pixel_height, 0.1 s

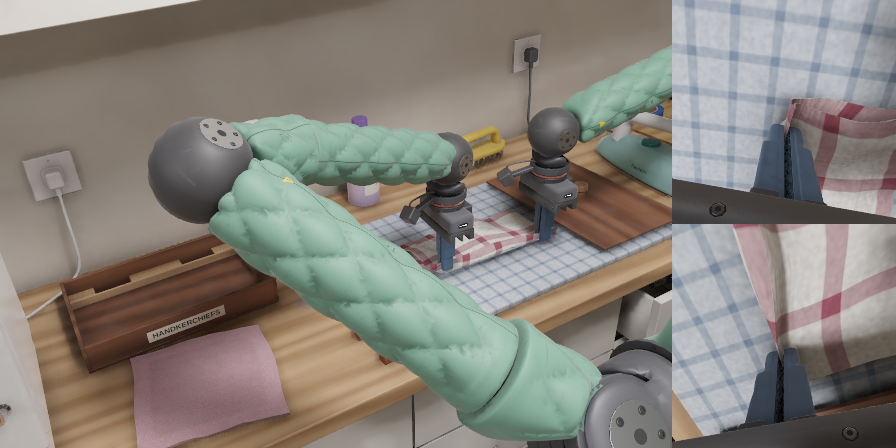R 350 687 1083, 0 100 0, -38 0 92, 3. L 151 685 1000, 0 100 0, -38 0 92, 3. Base. Camera 723, -4 51 86, 100 7 0

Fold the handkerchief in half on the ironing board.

R542231037500500500521 L444261037500500500521 B500500500
